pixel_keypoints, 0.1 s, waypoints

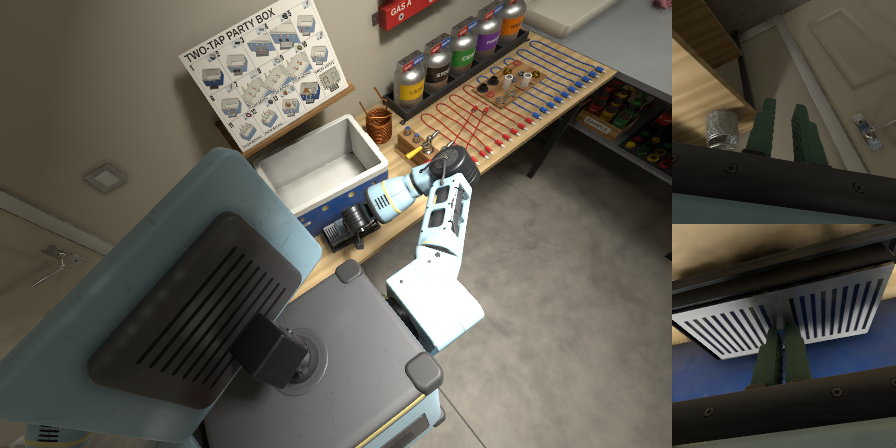R 48 0 1143, -6 9 99, -88 47 -9, 5. L -557 294 833, -21 11 97, -98 -5 -20, 18. Base. Camera 1079, -16 -46 -87

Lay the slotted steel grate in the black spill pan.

R515494502514496502510499503 L270680500 B500500500
